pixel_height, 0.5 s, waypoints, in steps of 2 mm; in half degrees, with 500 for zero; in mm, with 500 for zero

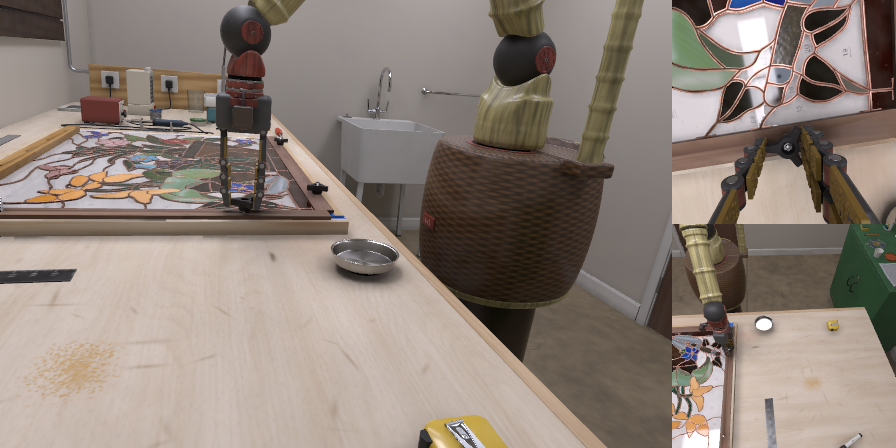R -151 242 836, 0 100 0, 99 0 13, 40. Camera 1209, 3 32 95, 100 -9 0

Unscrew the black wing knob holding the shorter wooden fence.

R243194484500371500491
